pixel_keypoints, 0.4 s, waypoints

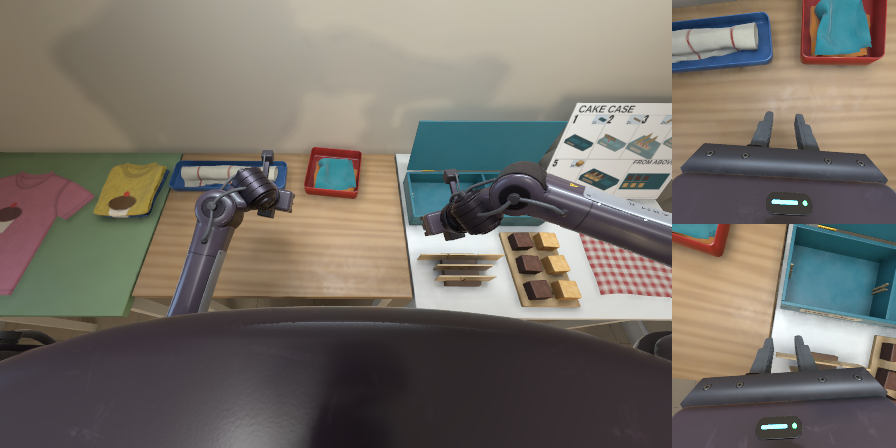R 252 0 673, 0 11 99, 97 -25 3, 30. L -158 -54 712, 0 7 100, 98 18 -2, 30. Base. Head 0 62. Camera 755, 0 -47 -88

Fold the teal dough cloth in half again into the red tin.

done
